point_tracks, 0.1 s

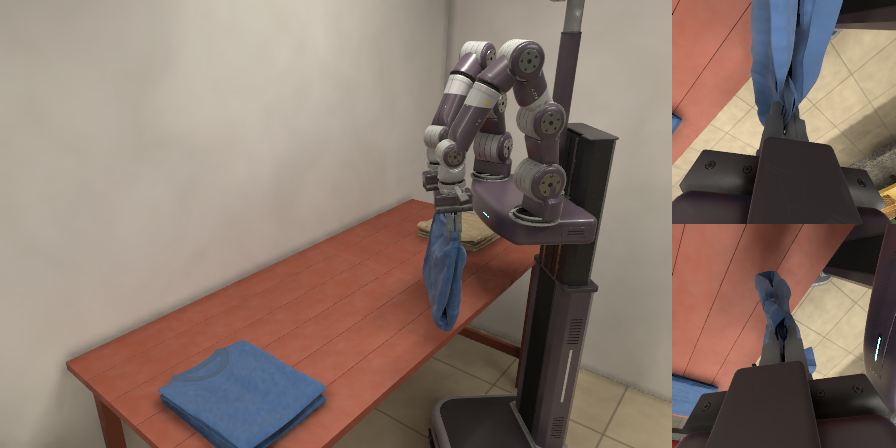R 319 -43 1560, 13 92 38, 99 -14 2, 9. L 317 29 1382, 13 92 37, 99 -9 -14, 8. Base. Camera 1690, -2 -93 -38
0: (438.7, 170.9, 1.515)
1: (435.9, 209.5, 1.560)
2: (445.3, 208.2, 1.561)
10: (451.5, 191.5, 1.337)
11: (459.1, 233.2, 1.380)
12: (448.3, 234.1, 1.384)
base: (0.000, 0.000, 0.000)

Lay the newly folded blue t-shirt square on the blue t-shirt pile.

0: (438.8, 170.7, 1.515)
1: (436.7, 209.2, 1.561)
2: (444.8, 208.1, 1.561)
10: (451.6, 191.3, 1.337)
11: (458.4, 233.1, 1.380)
12: (449.3, 233.8, 1.384)
base: (0.004, 0.012, -0.011)
